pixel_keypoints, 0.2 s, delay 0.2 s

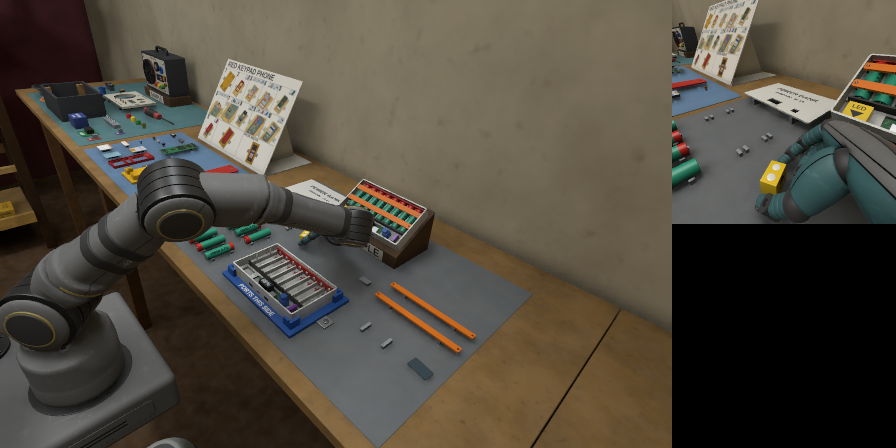R -66 29 900, -69 44 57, 37 -47 81, 22, tips 13 15 104, 13 63 105, 6 36 62. Base. Camera 508, 6 -85 -52

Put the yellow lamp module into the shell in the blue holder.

R507481500467522505473513495t500507500i500492500m500501500 B500500500
